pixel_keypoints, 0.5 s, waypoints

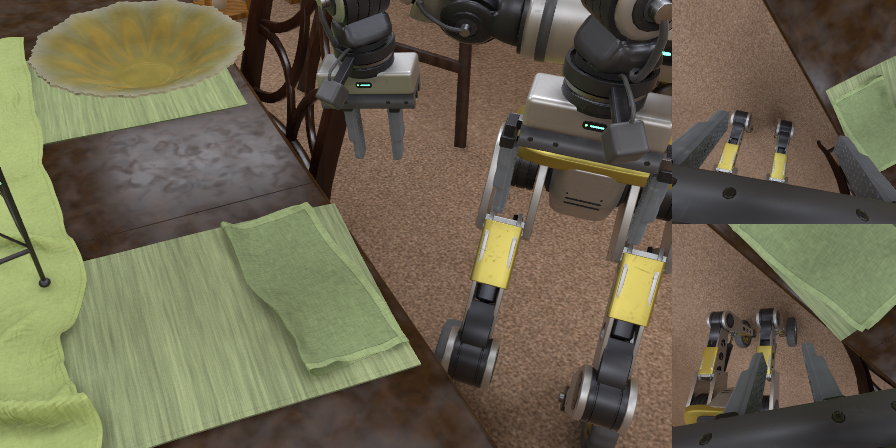R 54 -96 858, 16 72 67, -96 -5 28, 38. L 211 -11 623, -1 76 66, -93 -24 27, 110. Camera 670, 1 -76 -66

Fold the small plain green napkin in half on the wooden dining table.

R464357670474461661460460645 L762309500
